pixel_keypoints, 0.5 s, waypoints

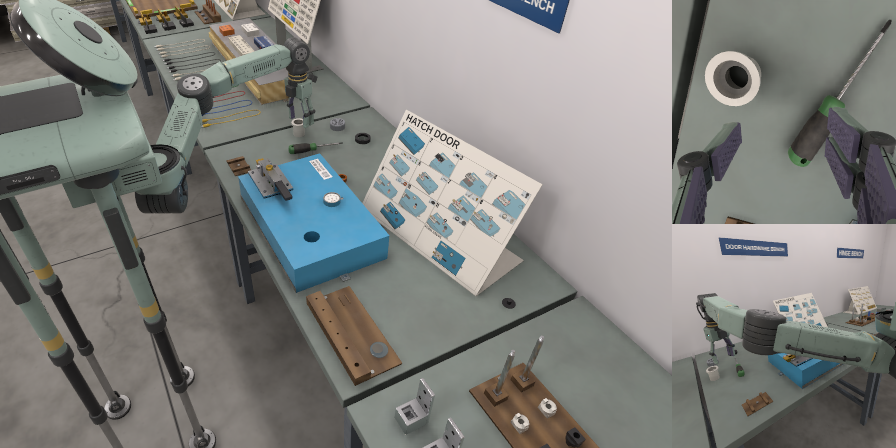R -127 -376 1823, 0 75 66, 75 44 -50, 70. Base. Camera 1042, 0 -74 -67

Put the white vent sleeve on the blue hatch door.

R459285527451327524471336529 B500500500
